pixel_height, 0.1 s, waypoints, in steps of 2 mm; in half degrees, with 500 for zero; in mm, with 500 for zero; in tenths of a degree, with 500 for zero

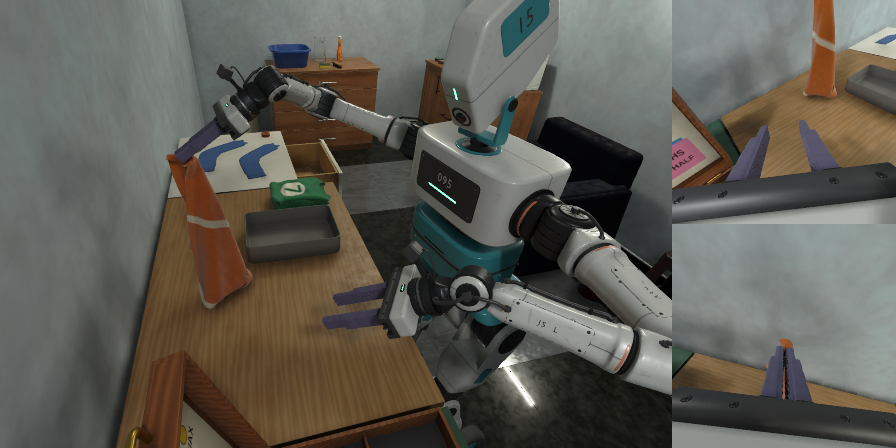R -342 370 780, -78 54 -31, -37 0 93, 4. L 12 546 481, -80 53 27, 32 0 95, 50. Base. Camera 1592, 1 58 81, 100 -2 0

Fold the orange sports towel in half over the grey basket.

R180156611501505500499 L335310523500501499500 B501500492
